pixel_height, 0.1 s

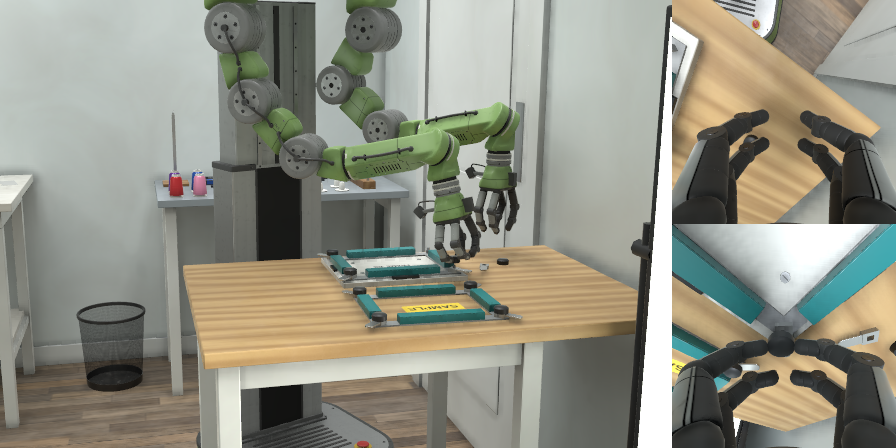R 277 467 1838, 22 96 -15, 54 1 84, 24, tips 18 -22 131, 18 18 131, -18 14 130, -18 -14 130. L 390 435 2062, 0 100 0, 70 1 71, 34, tips 19 25 146, 18 -25 147, -18 -25 147, -18 25 147. Base. Camera 509, 0 20 98, 100 0 0

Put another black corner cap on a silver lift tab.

R462261039500500499485t500502499i500497499m500500500r500501500 L495224074500500500501t500500500i500500500m500500500r500500500
